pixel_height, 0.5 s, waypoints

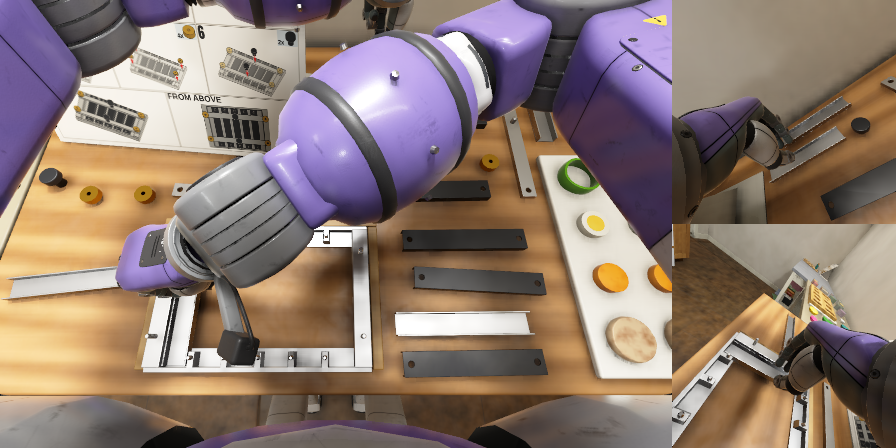R -181 375 66, -9 100 1, -100 -9 3, 12, tips 15 33 124, 24 60 125, 6 61 126, -10 40 66. L 79 349 441, 0 100 0, -1 0 -100, 12, tips 15 -33 125, 23 -60 126, 6 -60 125, -10 -40 66. Base. Head 0 69. Camera 436, 0 93 36, 100 0 0

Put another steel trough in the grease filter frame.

R247245087500500500499t500500500i500500500m500500500r500500500 L385042090500500500501t500501500m500500500r500500499 B500500500
